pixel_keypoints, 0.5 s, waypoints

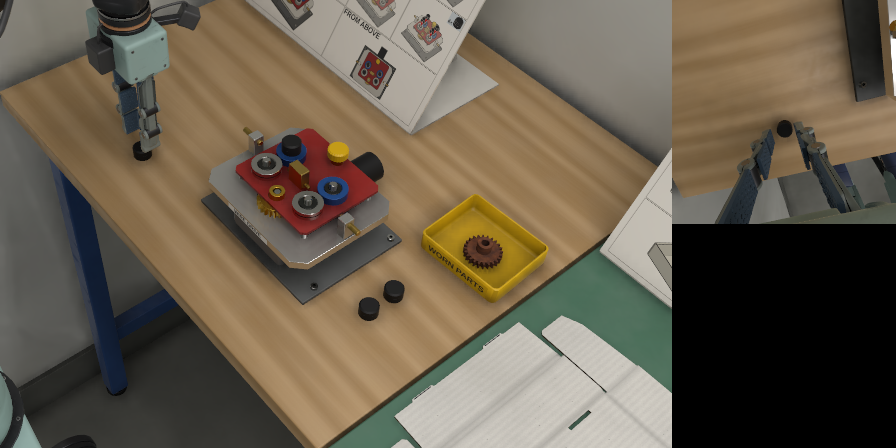R -269 -133 1271, -6 64 76, 65 61 -46, 34. Base. Camera 939, 6 -65 -75

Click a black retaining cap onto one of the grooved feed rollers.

R296278516295360514316392515 B500500500
